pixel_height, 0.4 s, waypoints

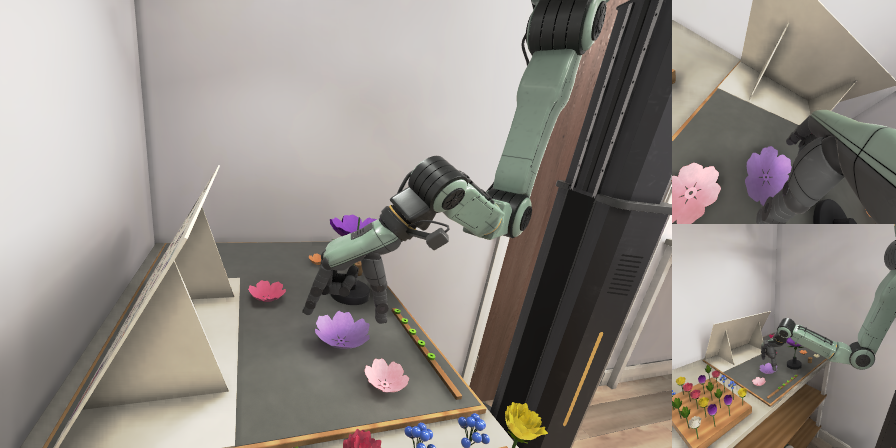R 44 314 495, 1 100 0, -100 1 7, 74, tips 20 -7 149, 19 120 150, 8 52 90, -13 49 80. Base. Camera 391, 3 31 95, 100 -9 0

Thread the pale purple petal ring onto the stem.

R343314066500500500501t500500500i500500500m499500500r500500500
